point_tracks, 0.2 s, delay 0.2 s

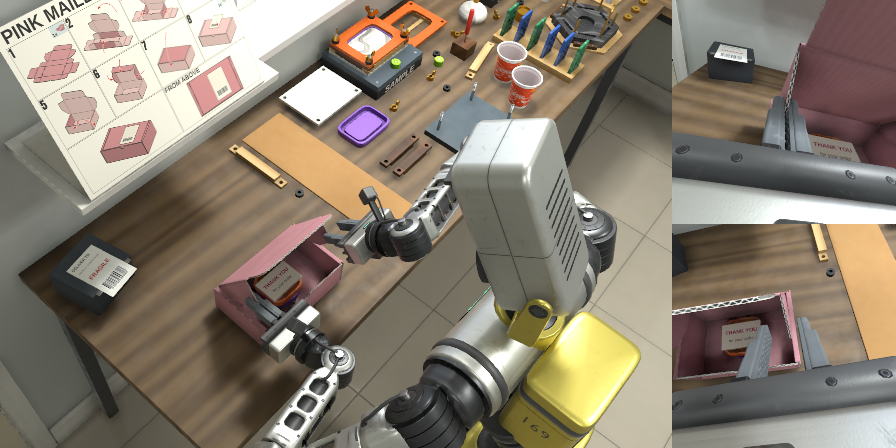R 2 16 1395, -62 -6 79, 64 -63 45, 30. L -155 148 1348, -75 -52 40, 66 -59 48, 2. Base. Camera 1303, 8 -59 -80
0: (376.2, 235.5, 1.301)
1: (327.6, 239.1, 1.384)
2: (343.8, 222.9, 1.407)
10: (299.5, 337.6, 1.300)
11: (257.2, 297.1, 1.353)
12: (248.9, 304.5, 1.343)
base: (0.000, 0.000, 0.000)

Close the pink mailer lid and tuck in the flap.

0: (387.9, 215.0, 1.277)
1: (345.6, 244.1, 1.368)
2: (351.5, 193.4, 1.382)
10: (299.0, 338.0, 1.300)
11: (256.3, 298.3, 1.354)
12: (248.8, 305.0, 1.345)
